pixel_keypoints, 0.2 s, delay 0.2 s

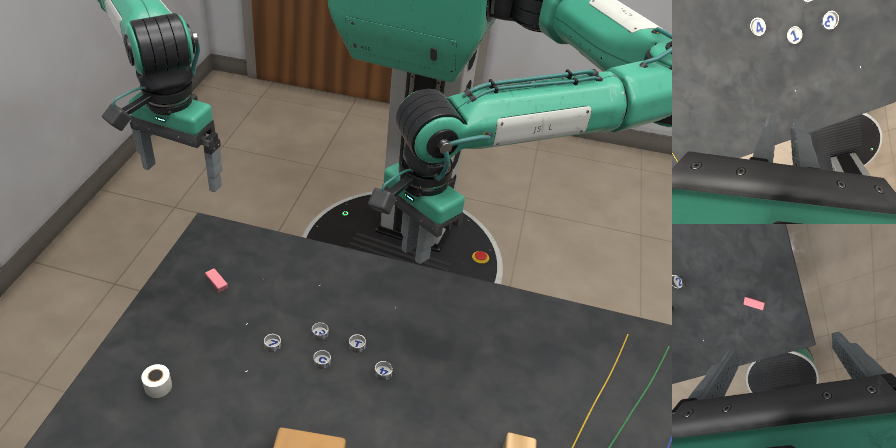R -234 -80 1051, -1 74 67, -90 -30 31, 110. L 115 35 996, -1 75 66, -61 -53 59, 18. Camera 1630, 1 -75 -67

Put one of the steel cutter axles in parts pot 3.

R334317500 L568488558557563556567592550
